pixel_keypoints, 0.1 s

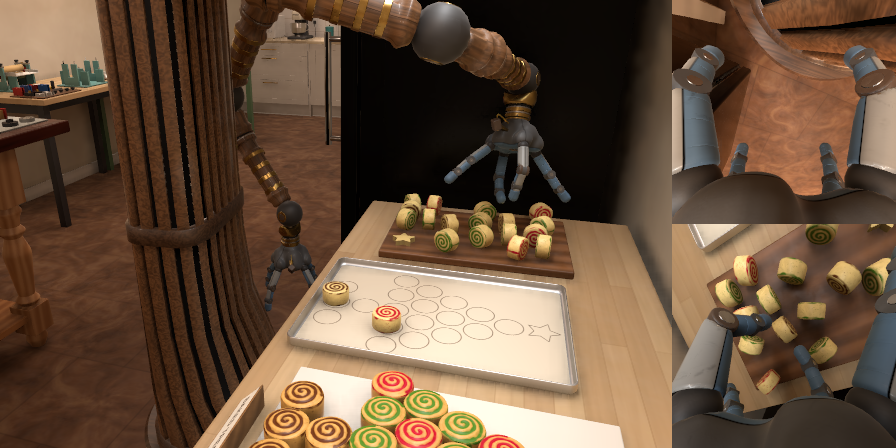R 410 -70 1351, -14 99 -4, -9 3 100, 54, tips 0 -37 179, 146 0 158, 0 36 179, -144 0 160. L -145 229 1871, 0 93 38, -63 29 -72, 195, tips 0 110 179, 110 0 179, 0 -110 179, -110 0 179. Base. Camera 1442, 0 -93 -38

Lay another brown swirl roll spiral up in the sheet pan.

R679378512679449509667454513t500500500i500500500m500500500r496500497 L454553500 B500500500
